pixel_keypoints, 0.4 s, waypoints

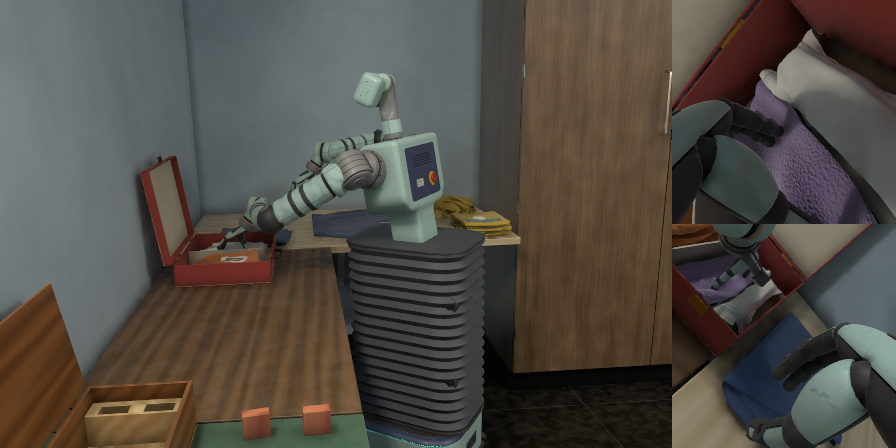R -134 -97 2364, 4 98 22, -99 7 -12, 36, tips 13 15 105, 17 64 106, 3 64 105. L -375 113 2232, 1 97 23, 100 -3 8, 81, tips 12 11 103, 18 -89 104, 3 -90 105. Base. Camera 625, -3 -97 -23

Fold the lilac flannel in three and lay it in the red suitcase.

R463416500473461500457462500t500500500i500500500m500500500 L396498499412543499384546499t500500501i500500500m500500500 B500500500
